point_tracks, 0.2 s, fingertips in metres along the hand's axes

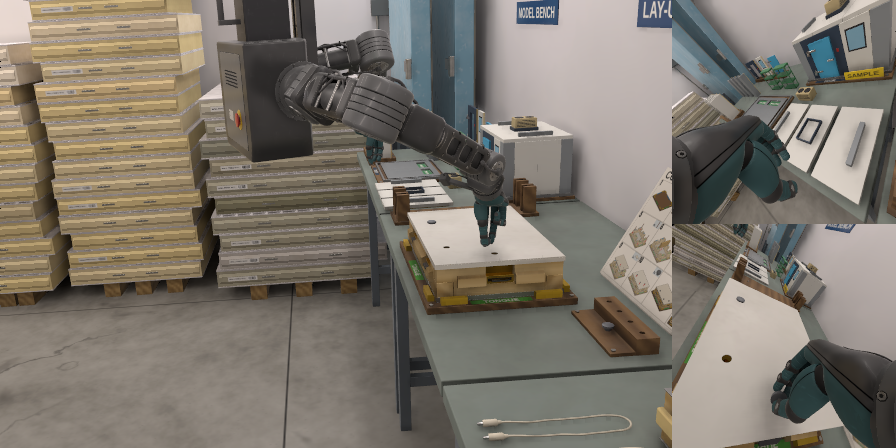R 347 32 1535, 6 95 29, 44 -29 85, 8, tips 15 30 124, 24 55 126, 6 52 125, -10 41 59. L 134 -227 2330, 6 95 30, -51 29 -81, 30, tips 15 -24 124, 21 -69 125, 4 -69 125, -13 -69 122. Base. Camera 657, -6 -95 -30
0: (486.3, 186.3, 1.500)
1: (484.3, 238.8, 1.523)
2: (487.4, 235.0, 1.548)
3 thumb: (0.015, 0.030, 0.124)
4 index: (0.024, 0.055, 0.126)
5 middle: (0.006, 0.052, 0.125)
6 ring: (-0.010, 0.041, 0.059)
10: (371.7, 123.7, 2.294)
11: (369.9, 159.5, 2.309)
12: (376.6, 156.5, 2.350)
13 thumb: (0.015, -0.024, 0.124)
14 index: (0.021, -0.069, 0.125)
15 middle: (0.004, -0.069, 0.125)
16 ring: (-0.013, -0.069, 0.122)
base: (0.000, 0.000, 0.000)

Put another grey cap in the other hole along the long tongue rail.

0: (465.1, 184.1, 1.533)
1: (464.8, 235.1, 1.559)
2: (464.9, 232.4, 1.578)
3 thumb: (0.015, 0.037, 0.123)
4 index: (0.023, 0.052, 0.125)
5 middle: (0.006, 0.049, 0.123)
10: (371.8, 123.6, 2.294)
11: (370.0, 159.4, 2.309)
12: (376.7, 156.4, 2.350)
14 index: (0.021, -0.070, 0.125)
16 ring: (-0.012, -0.070, 0.122)
